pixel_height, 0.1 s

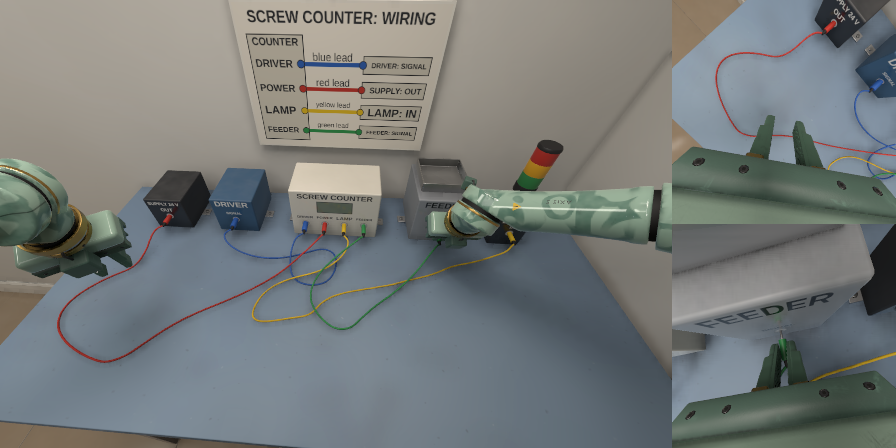R 253 503 446, 3 87 49, 100 0 -6, 10. L -384 389 279, -18 94 29, 86 0 51, 27. Base. Head 4 46. Camera 558, 0 72 69, 100 0 0

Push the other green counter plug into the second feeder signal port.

R438233055501500500490 L112264170 B500500500
